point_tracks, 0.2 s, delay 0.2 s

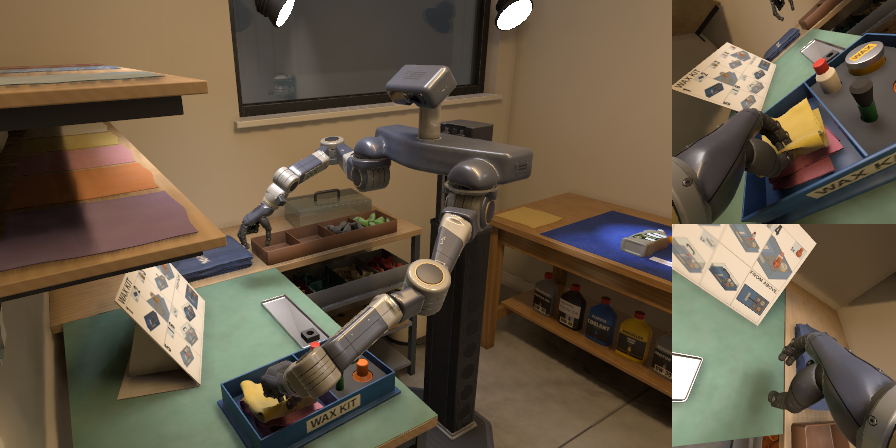R -266 65 1586, 3 94 35, -98 9 -16, 50, tips 15 14 124, 23 79 126, 6 79 125, -9 41 66, -21 39 59. L -103 384 1019, -8 86 50, 57 45 -69, 2, tips 15 -40 123, 23 -57 125, 5 -57 125, -10 -43 56, -22 -42 51. Base. Camera 1576, -3 -94 -35
0: (252.6, 208.5, 1.544)
1: (266.4, 241.3, 1.592)
2: (245.3, 243.3, 1.581)
3: (0.015, 0.014, 0.124)
4: (0.023, 0.079, 0.126)
5: (0.006, 0.079, 0.125)
6: (-0.009, 0.041, 0.066)
7: (-0.021, 0.039, 0.059)
10: (289.0, 360.8, 0.959)
11: (289.8, 404.3, 1.012)
12: (284.6, 396.9, 1.027)
13: (0.015, -0.040, 0.123)
14: (0.023, -0.057, 0.125)
15: (0.005, -0.057, 0.125)
16: (-0.010, -0.043, 0.056)
17: (-0.022, -0.042, 0.051)
base: (0.000, 0.000, 0.000)

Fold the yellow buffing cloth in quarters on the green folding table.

0: (252.6, 208.5, 1.544)
1: (266.3, 241.3, 1.592)
2: (245.3, 243.3, 1.581)
10: (290.1, 365.0, 0.959)
11: (290.5, 408.0, 1.012)
12: (285.9, 401.4, 1.026)
13: (0.018, -0.060, 0.114)
14: (0.021, -0.046, 0.120)
15: (0.005, -0.046, 0.119)
16: (-0.011, -0.043, 0.056)
17: (-0.021, -0.041, 0.051)
